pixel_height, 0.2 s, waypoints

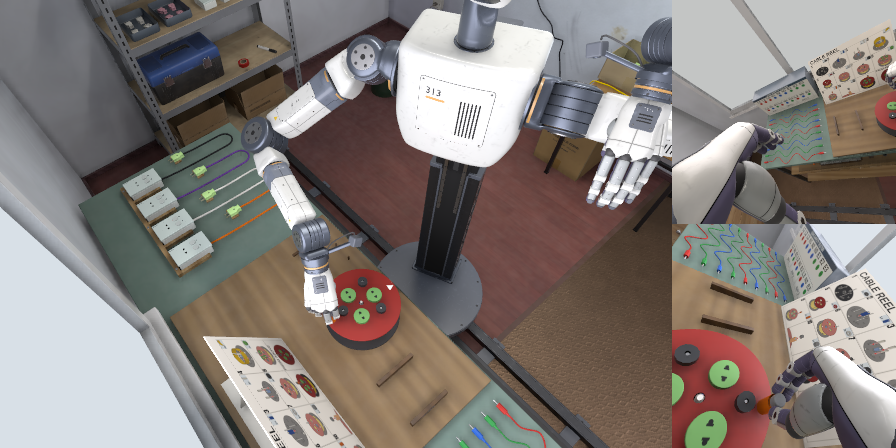R -84 1041 479, 0 100 0, 15 0 -99, 12, tips 15 31 125, 24 59 126, 7 57 126, -10 43 56, -22 42 51. L 422 609 523, 0 100 0, 46 0 89, 96, tips 15 12 123, 21 -106 124, 4 -106 125, -13 -107 122, -28 -104 102. Base. Camera 1177, -5 81 58, 100 7 0

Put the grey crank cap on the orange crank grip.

R330310136500500500512t500494500i500508500m500509500r500499501l501499501 L601173568 B500500500
